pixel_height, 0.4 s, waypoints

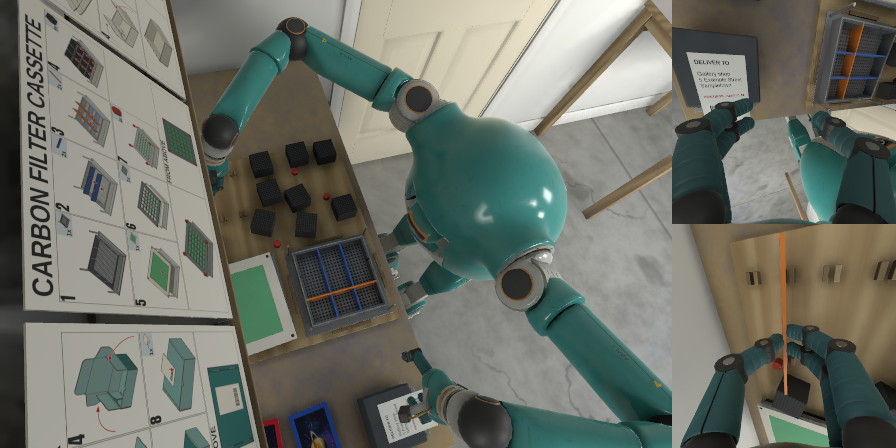R -241 935 497, -33 94 -10, 89 35 29, 0, tips 0 -8 145, 12 9 146, -12 8 147. L 245 818 44, -13 94 30, -28 -33 90, 67, tips 0 43 145, 12 -42 147, -12 -42 147. Base. Camera 1004, 10 91 41, 99 -11 0

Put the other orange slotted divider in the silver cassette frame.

R209186120500483506500t500512494i500493497m500489496 L412378186500500500499t500500500i500500500m500500500 B500500500
